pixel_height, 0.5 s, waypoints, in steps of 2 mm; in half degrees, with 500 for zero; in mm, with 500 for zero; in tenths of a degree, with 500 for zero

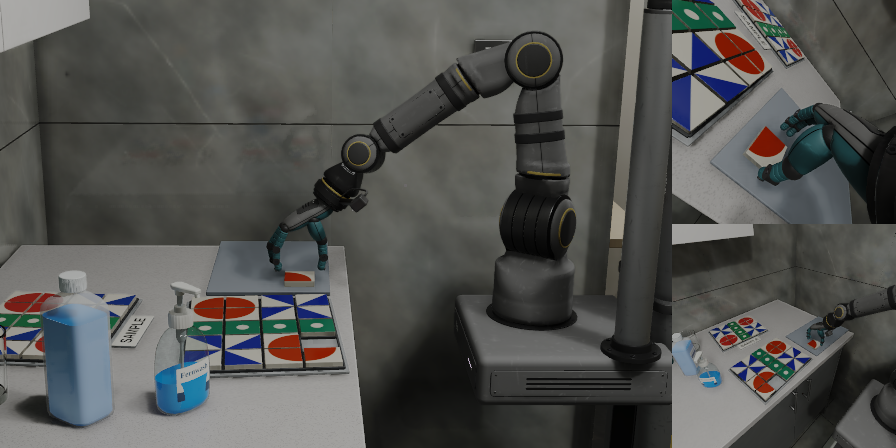R -57 539 1639, 0 100 0, -100 0 -3, 60, tips 13 3 104, 18 76 105, 3 75 105. Base. Camera 1490, 0 27 96, 100 -1 0

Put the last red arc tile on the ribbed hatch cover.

R299274466500500500501t499499500i500500500m500500500 B500500500
